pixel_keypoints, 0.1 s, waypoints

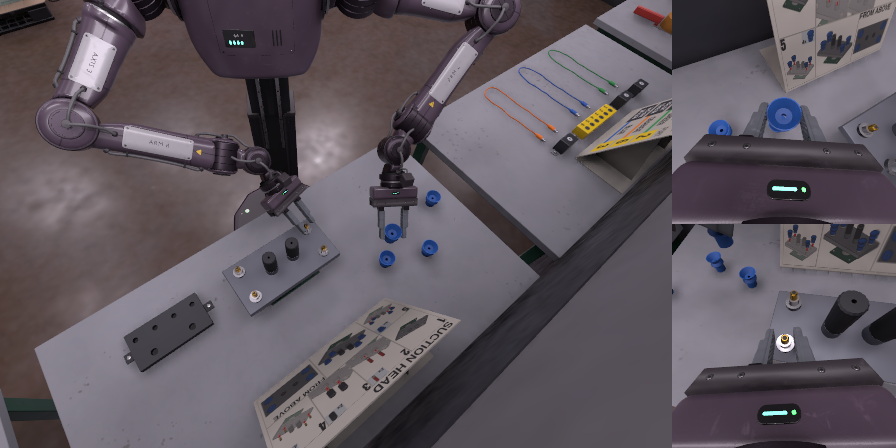R -81 -2 914, 56 73 39, -61 68 -41, 26. L 145 24 869, 2 98 21, -99 5 -10, 44. Base. Camera 923, 6 -48 -88

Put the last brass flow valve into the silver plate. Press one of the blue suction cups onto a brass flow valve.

R437439480470483480459500480 L548443499537514499557512498 B500500500
